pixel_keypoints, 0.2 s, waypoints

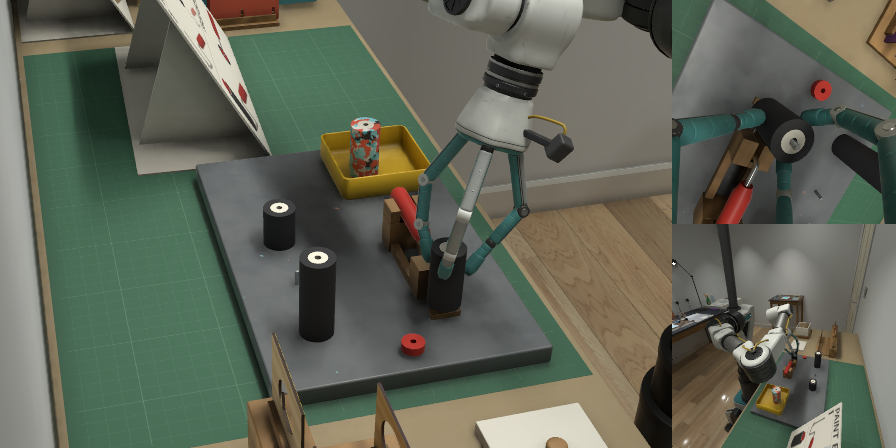R 125 43 1254, -28 91 30, -91 -16 -38, 37, tips 0 -26 199, 21 12 199, -21 12 199. Camera 831, 2 -83 -56

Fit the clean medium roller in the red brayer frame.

R644408500626560498593551502t500499500i500500501m500500501
